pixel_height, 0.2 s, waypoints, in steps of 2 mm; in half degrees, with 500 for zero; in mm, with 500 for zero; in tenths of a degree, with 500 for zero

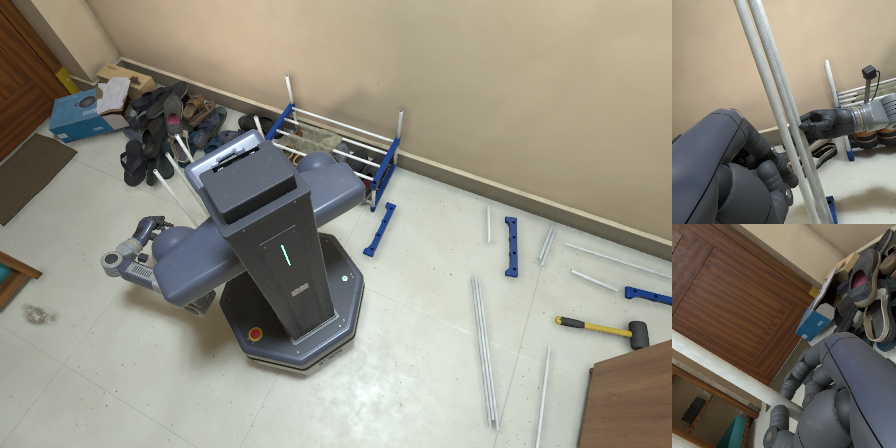R -618 1290 919, -92 -11 -38, -38 -2 92, 1, tips 19 34 106, 19 54 108, 7 45 63, -10 42 56, -22 41 51. L -684 1251 688, 46 75 47, -6 56 -83, 0, tips 21 -44 80, 17 -48 125, 6 -43 74, -10 -41 66, -22 -38 60. Base. Camera 1586, -5 88 48, 100 5 0

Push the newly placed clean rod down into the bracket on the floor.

R201180148500500500499t501516491i505480483r500500500l500500500 L163220193497497490500t500500500i500500500m500500501r500500500l501500501 B500500500
